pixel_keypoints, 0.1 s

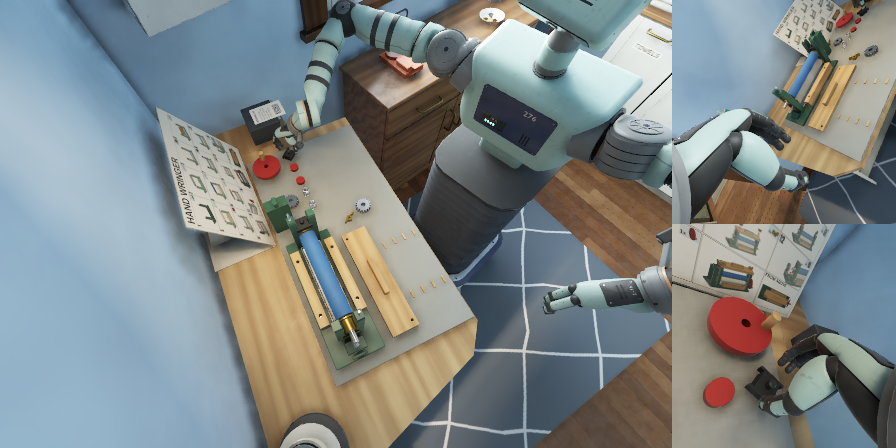R -163 -253 1061, 5 45 89, -92 -32 22, 43, tips 13 12 105, 18 67 105, 3 67 105. L 391 135 534, 5 46 89, 100 -6 -3, 41, tips 13 -12 105, 18 -66 106, 3 -65 105. Base. Camera 875, -6 -45 -89

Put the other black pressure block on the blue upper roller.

R444355517461396514443388516t500500500i500500500m500500500 L780587500747616500708618500t500500500i500499500m500500500 B500500500
